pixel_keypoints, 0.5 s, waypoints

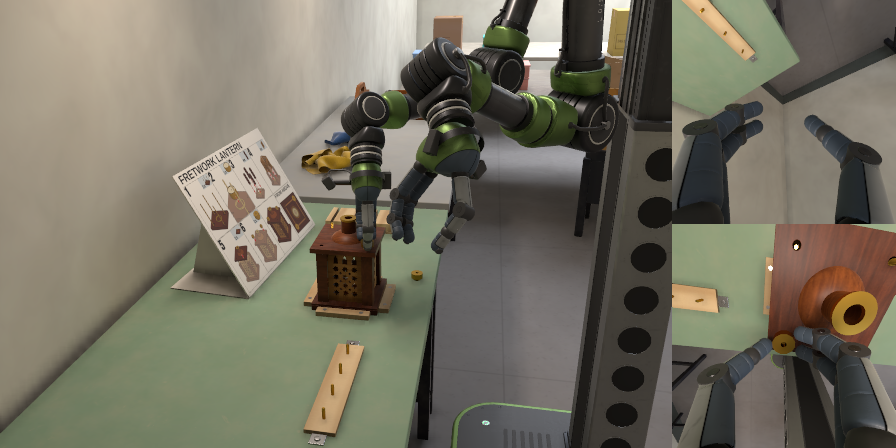R 61 26 1252, 2 92 40, 0 -40 92, 24, tips 0 -22 146, 12 19 146, -12 20 146. L 113 15 842, -31 95 -1, 62 20 -76, 46, tips 0 32 146, 12 -31 146, -12 -31 147. Base. Camera 1441, -3 -93 -38

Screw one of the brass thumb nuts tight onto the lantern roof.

R530431501543519511518516488t500499500i500501500m500501500 L612387500604523498566507502t500500500i500501500m500500500 B501501500
